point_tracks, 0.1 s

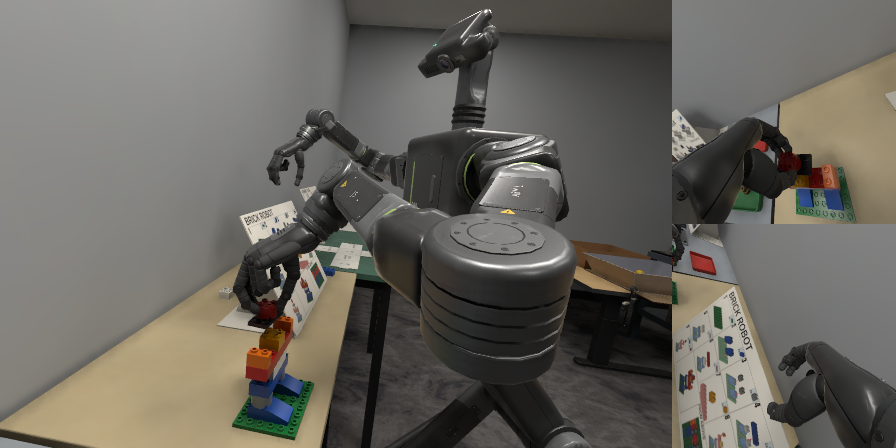R -147 -129 1018, -9 98 16, -83 1 -55, 49, tips 15 14 125, 24 79 125, 6 78 125, -10 40 66, -21 39 59. L -109 126 536, -11 98 17, 96 7 26, 24, tips 15 -27 124, 24 -65 125, 6 -65 125, -10 -43 56, -22 -42 51. Base. Camera 390, 10 -98 -16
0: (289.0, 139.5, 0.998)
1: (296.4, 180.9, 1.037)
2: (275.5, 179.5, 0.999)
3: (0.015, 0.014, 0.125)
4: (0.024, 0.079, 0.125)
5: (0.006, 0.078, 0.125)
6: (-0.010, 0.040, 0.066)
7: (-0.021, 0.039, 0.059)
10: (272.3, 228.7, 0.515)
11: (280.0, 302.4, 0.542)
12: (252.1, 302.3, 0.531)
13: (0.015, -0.027, 0.124)
14: (0.024, -0.065, 0.125)
15: (0.006, -0.065, 0.125)
16: (-0.010, -0.043, 0.056)
17: (-0.022, -0.042, 0.051)
base: (0.000, 0.000, 0.000)

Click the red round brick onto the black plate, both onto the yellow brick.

0: (289.0, 139.5, 0.998)
1: (296.4, 180.8, 1.037)
2: (275.4, 179.5, 0.999)
3: (0.015, 0.015, 0.125)
4: (0.024, 0.078, 0.125)
10: (278.7, 232.6, 0.508)
11: (282.1, 307.2, 0.532)
12: (263.9, 308.0, 0.523)
13: (0.019, -0.057, 0.113)
14: (0.021, -0.050, 0.120)
15: (0.005, -0.052, 0.119)
16: (-0.011, -0.043, 0.055)
